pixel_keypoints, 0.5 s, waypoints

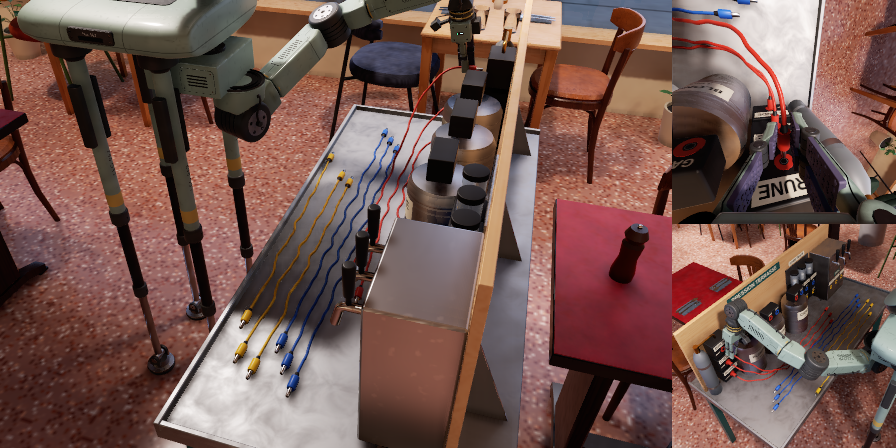R 366 -451 1638, 23 67 71, 29 -74 60, 15. Base. Camera 922, 0 -79 -62

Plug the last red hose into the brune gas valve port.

R630204498632265501633258495 B500500500
